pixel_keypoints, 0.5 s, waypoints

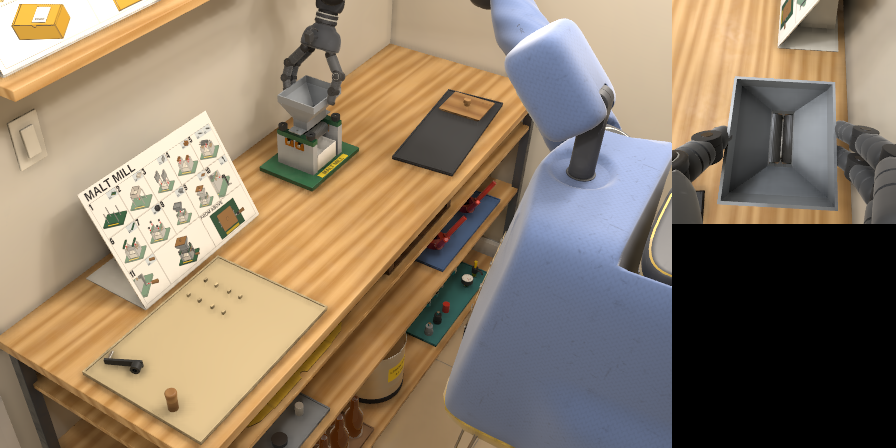R -69 -358 2153, -24 93 29, -84 -35 42, 110, tips 0 -69 177, 15 63 178, -15 63 178. Base. Camera 1297, 1 -78 -63

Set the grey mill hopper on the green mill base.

R483234501490309502456292500t500528500i500479499m500478499 B500500500
